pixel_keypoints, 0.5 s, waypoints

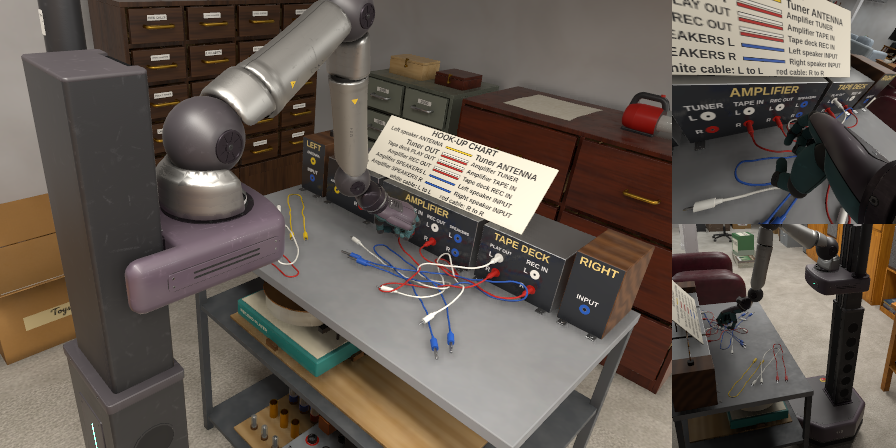R 147 23 1327, -1 64 76, 100 -3 3, 11, tips 17 29 106, 18 65 108, 7 44 74, -10 40 66, -21 39 60. Base. Camera 697, 6 -89 -46

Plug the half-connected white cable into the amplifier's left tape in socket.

R532458575518513556525510563t500500500i500500500m500500500r500500499l499500500 B500500500
